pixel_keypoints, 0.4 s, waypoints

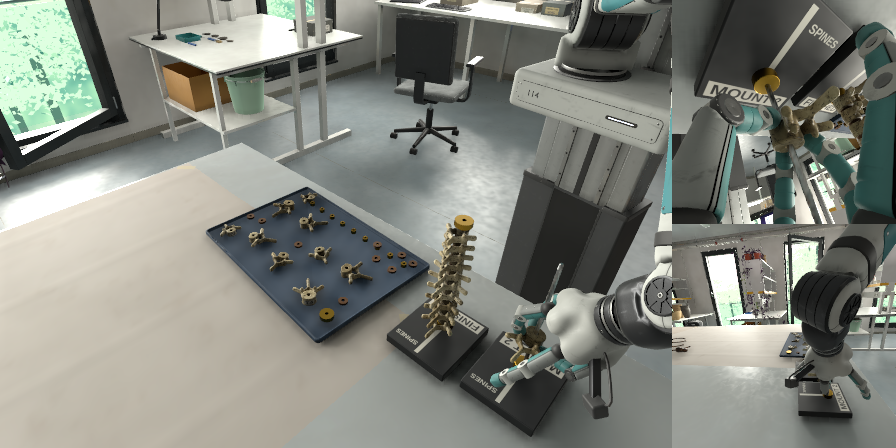R 303 174 653, -21 39 90, -35 -89 30, 27, tips 0 -19 144, 89 -29 145, 14 19 148, -13 19 147, -89 -29 145. Base. Camera 626, -2 -81 -59

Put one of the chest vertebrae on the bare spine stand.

R747676542697706540687676532t501504499i500500500m491487492r506491494l500500500 B500500500
